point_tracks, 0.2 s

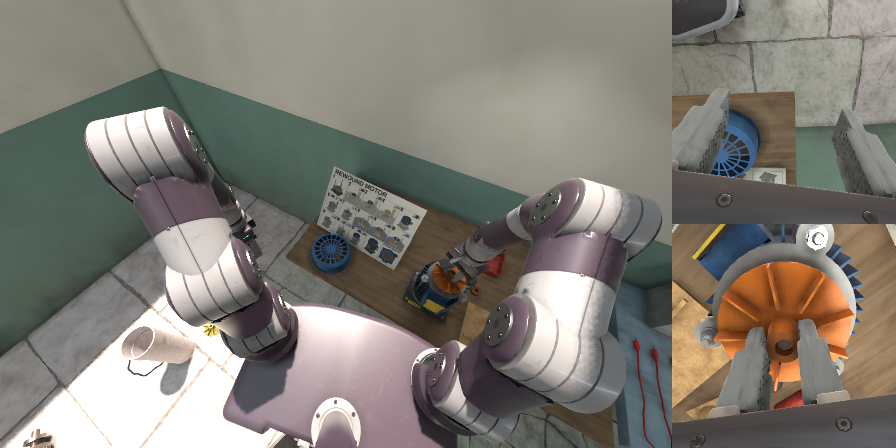R 376 160 725, 0 57 82, -47 -73 50, 24. L -274 67 704, 0 57 82, -72 -57 39, 80. Base. Camera 914, 0 -57 -82
0: (469.7, 255.9, 0.626)
1: (456.4, 278.4, 0.714)
2: (446.3, 266.9, 0.736)
10: (233.6, 222.8, 0.605)
11: (239.1, 235.0, 0.724)
12: (257.2, 254.4, 0.684)
base: (0.000, 0.000, 0.000)

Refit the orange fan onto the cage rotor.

0: (469.5, 256.0, 0.627)
1: (459.3, 282.0, 0.708)
2: (443.4, 263.7, 0.743)
10: (233.7, 222.8, 0.605)
11: (239.2, 235.0, 0.723)
12: (257.2, 254.5, 0.684)
